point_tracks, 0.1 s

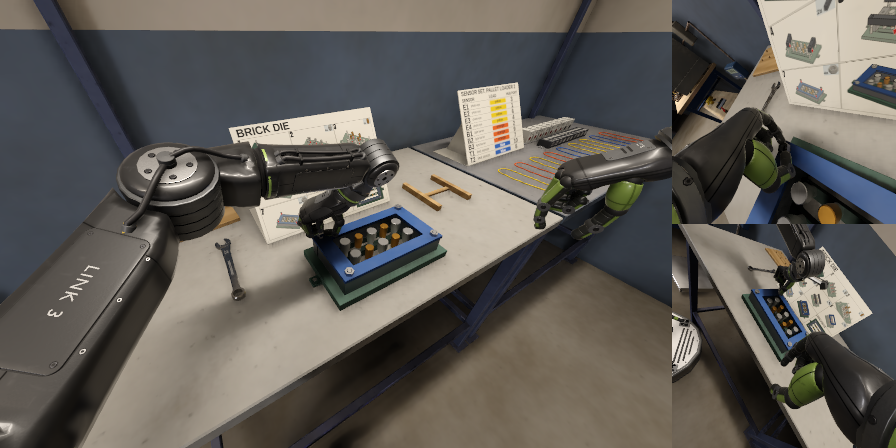R 355 4 376, 0 78 62, -87 -31 39, 19, tips 15 23 124, 15 71 126, 7 43 74, -10 40 66, -21 40 60. L -37 30 554, -2 79 61, 99 11 -11, 5, tips 18 -33 106, 18 -60 108, 7 -45 63, -10 -42 56, -22 -41 51. Base. Camera 438, 0 -78 -62
0: (614.7, 151.9, 0.301)
1: (575.1, 229.4, 0.368)
2: (544.7, 221.7, 0.383)
3: (0.015, 0.023, 0.124)
4: (0.015, 0.071, 0.126)
5: (0.007, 0.043, 0.074)
6: (-0.010, 0.040, 0.066)
7: (-0.021, 0.040, 0.060)
10: (318.0, 190.7, 0.481)
11: (324.5, 236.3, 0.553)
12: (314.0, 235.1, 0.556)
13: (0.018, -0.033, 0.106)
14: (0.018, -0.060, 0.108)
15: (0.007, -0.045, 0.063)
16: (-0.010, -0.042, 0.056)
17: (-0.022, -0.041, 0.051)
base: (0.000, 0.000, 0.000)

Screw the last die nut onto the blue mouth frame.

0: (614.1, 151.6, 0.302)
1: (574.9, 229.1, 0.368)
2: (544.2, 221.5, 0.384)
4: (0.016, 0.071, 0.125)
6: (-0.010, 0.040, 0.065)
10: (317.8, 191.2, 0.483)
11: (322.7, 237.3, 0.553)
12: (315.8, 234.2, 0.561)
13: (0.018, -0.040, 0.103)
14: (0.020, -0.051, 0.103)
17: (-0.021, -0.041, 0.052)
